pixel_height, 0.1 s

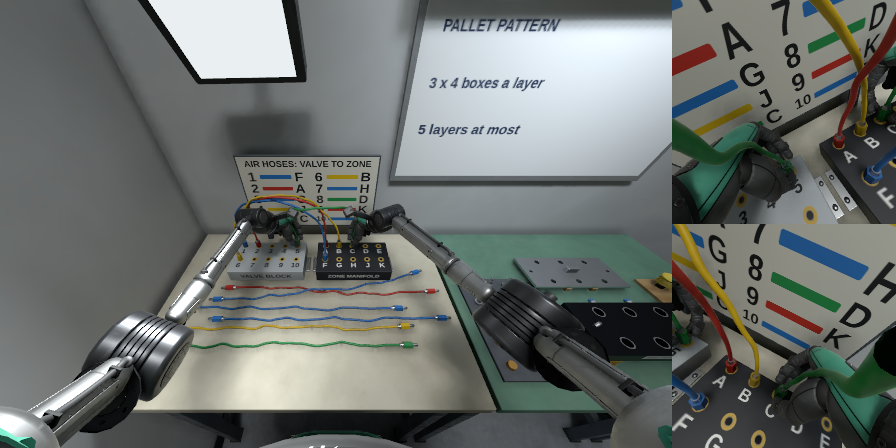R 58 546 545, -30 95 -5, -8 3 100, 19, tips 15 29 124, 24 63 125, 7 63 125, -10 41 62, -21 40 56. L -133 545 545, 31 95 -3, -8 0 -100, 19, tips 15 -30 124, 24 -64 126, 6 -64 125, -10 -40 65, -21 -39 59. Base. Head 0 40. Camera 616, 0 65 76, 100 0 0

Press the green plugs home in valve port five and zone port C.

R352237080502500491500t500500500i500500500m500499500r500500502l500500501 L295238081500500511501t500500500i500500500m500500500r500500501l500500500 B500500500
